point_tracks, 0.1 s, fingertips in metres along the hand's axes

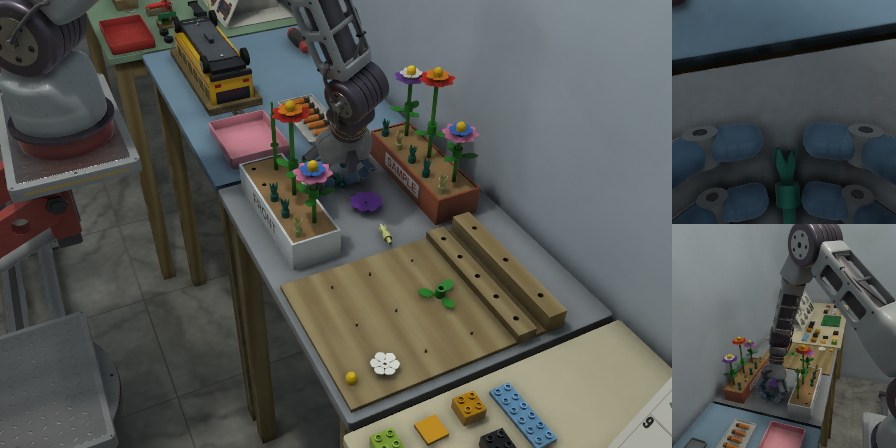R 0 -90 1242, -13 45 88, 96 -18 23, 20, tips 19 -18 131, 18 18 130, -18 17 130, -18 -17 130. Base. Camera 734, 0 -77 -64
0: (344.0, 138.5, 1.136)
1: (324.9, 176.6, 1.237)
2: (345.4, 173.0, 1.246)
3 thumb: (0.019, -0.018, 0.131)
4 index: (0.018, 0.018, 0.130)
5 middle: (-0.018, 0.017, 0.130)
6 ring: (-0.018, -0.017, 0.130)
base: (0.000, 0.000, 0.000)

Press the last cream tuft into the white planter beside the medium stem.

0: (343.9, 138.3, 1.136)
1: (324.8, 176.4, 1.237)
2: (345.2, 172.8, 1.246)
5 middle: (-0.018, 0.019, 0.131)
6 ring: (-0.018, -0.018, 0.130)
